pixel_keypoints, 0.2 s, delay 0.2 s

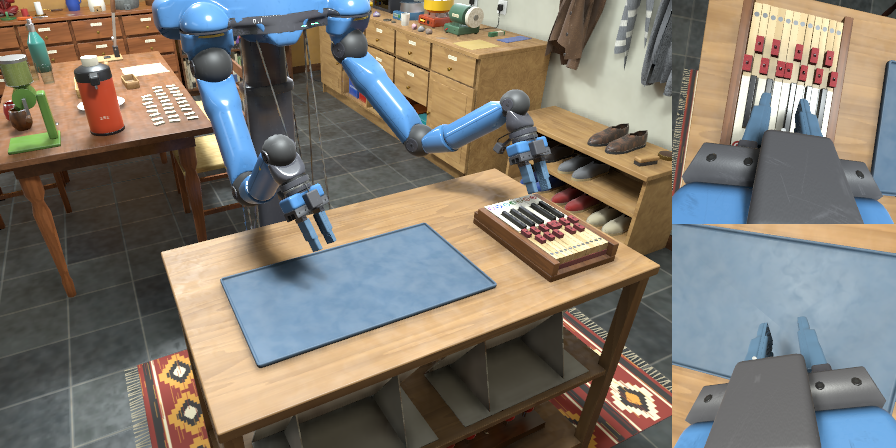R -30 40 1180, 43 90 8, -70 39 -60, 34. L 522 -95 1350, 27 96 -4, -91 24 -33, 32. Base. Camera 775, -2 -85 -52

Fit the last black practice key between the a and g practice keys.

R463453500 L679362543677431540704421549 B500500500
